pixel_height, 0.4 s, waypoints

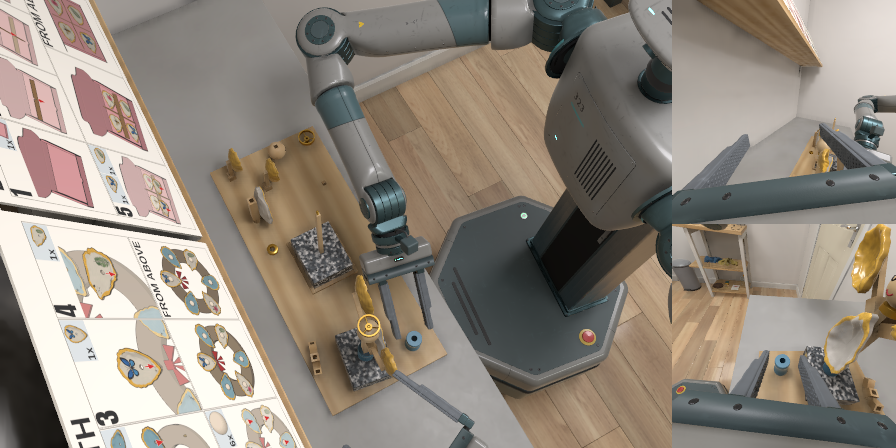R 128 1321 346, 23 64 -73, -95 -1 -31, 54. L 45 1116 153, -79 7 61, 58 -23 78, 128. Base. Camera 1404, -1 92 39, 100 1 0

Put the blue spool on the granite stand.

R413342032499501499500 L374414288 B500500500
